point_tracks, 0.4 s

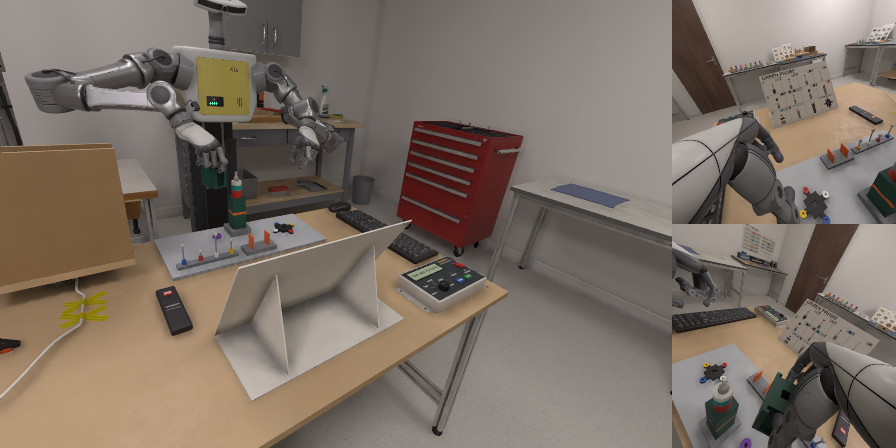R -371 -162 996, 1 81 58, 86 29 -42, 25, tips 15 21 122, 17 77 123, 7 48 68, -11 46 60. L -141 -208 1174, -41 90 15, -60 -39 70, 22, tips 15 -24 122, 17 -78 123, 7 -47 80, -11 -44 71. Base. Camera 557, 10 -90 -42
0: (203.1, 131.2, 0.926)
1: (207.8, 168.0, 1.006)
2: (218.1, 171.3, 0.987)
3: (0.015, 0.021, 0.122)
4: (0.017, 0.077, 0.123)
5: (0.007, 0.048, 0.068)
6: (-0.011, 0.046, 0.060)
10: (309.2, 133.6, 1.156)
11: (292.8, 163.4, 1.189)
12: (298.8, 166.6, 1.159)
13: (0.015, -0.024, 0.122)
14: (0.017, -0.078, 0.123)
15: (0.007, -0.047, 0.080)
16: (-0.011, -0.044, 0.071)
base: (0.000, 0.000, 0.000)

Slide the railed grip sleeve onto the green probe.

0: (213.5, 121.9, 0.925)
1: (216.1, 159.8, 1.000)
2: (225.1, 161.2, 0.995)
3: (0.016, 0.035, 0.119)
4: (0.019, 0.062, 0.119)
5: (0.007, 0.048, 0.069)
10: (309.3, 133.6, 1.157)
11: (292.9, 163.4, 1.189)
12: (298.9, 166.5, 1.159)
13: (0.016, -0.024, 0.122)
